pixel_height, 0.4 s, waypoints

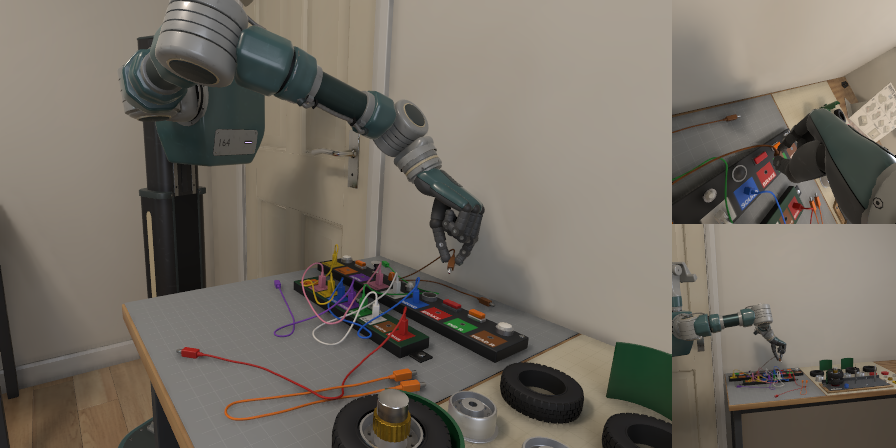R 192 188 647, -6 99 -12, 90 0 -43, 0, tips 15 37 124, 16 57 125, 7 45 63, -10 43 56, -22 42 51. Base. Camera 293, 1 21 98, 100 -3 0

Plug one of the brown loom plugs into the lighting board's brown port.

R441257105520545485500t501509497i501491497m500499500r500499500l501499501 B500500500
